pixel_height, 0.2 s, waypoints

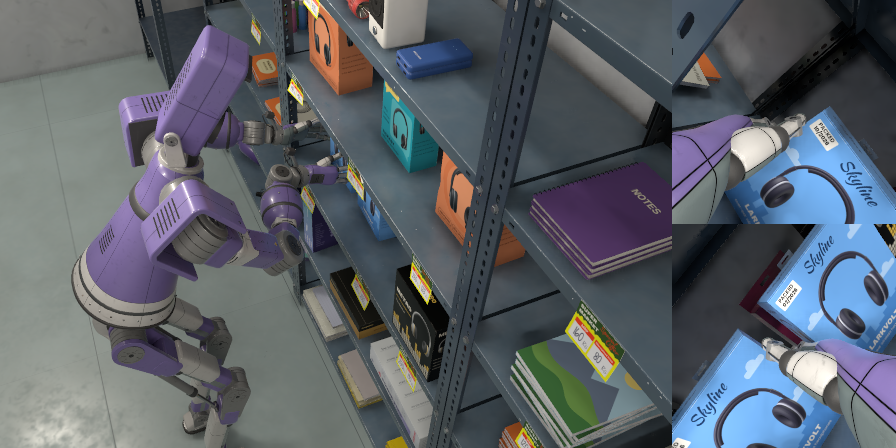R -10 1341 1625, 28 18 94, 92 21 -32, 30, tips 68 88 87, 32 125 113, 5 140 115, -21 128 113. L -38 1341 1706, 89 19 -41, -38 -20 -91, 29, tips 69 -88 86, 32 -124 114, 6 -140 115, -20 -127 112. Base. Camera 1467, 0 71 71, 100 0 0

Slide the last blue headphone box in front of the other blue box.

R333157126500500500503t500500500i500505496m500500500r500504497 L324140127500500500503t500500500i501493495m500500500r499495497
